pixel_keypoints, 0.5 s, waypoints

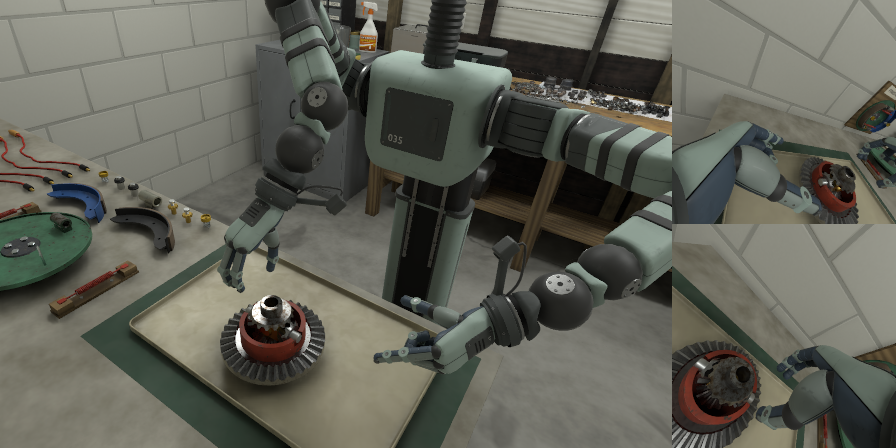R -125 77 641, -8 83 55, -69 35 -63, 49, tips 12 8 104, 21 69 105, 5 69 106, -8 34 51. L 77 135 542, -83 -6 56, 46 -64 61, 55, tips 13 7 104, 12 -86 105, 5 -36 62, -8 -34 55. Base. Camera 572, 5 -83 -55

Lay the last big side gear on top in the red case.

R381421548411505554361539533t500487500i500514500m500513500r500500504 L653685500568623498547687503t501499500i500500500m500500500r500500500 B500500500
